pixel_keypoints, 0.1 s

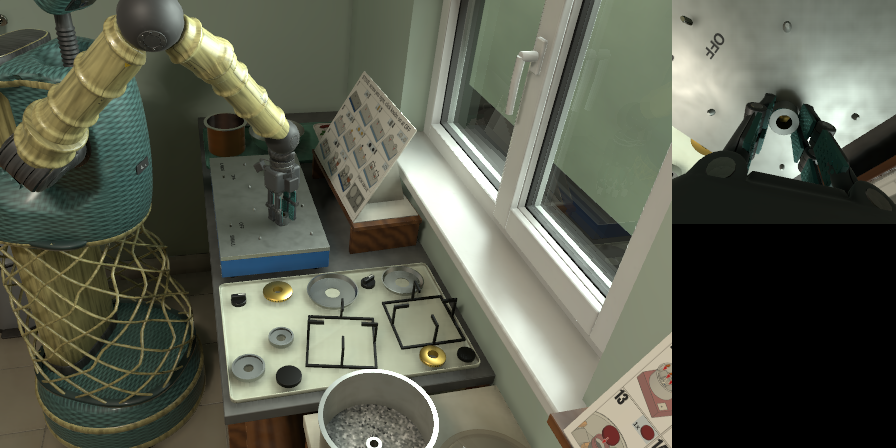R -146 -28 1593, -5 82 57, 73 -36 58, 32. Base. Camera 1006, 5 -82 -57

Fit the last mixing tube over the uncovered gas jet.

R446428501439489503452481500
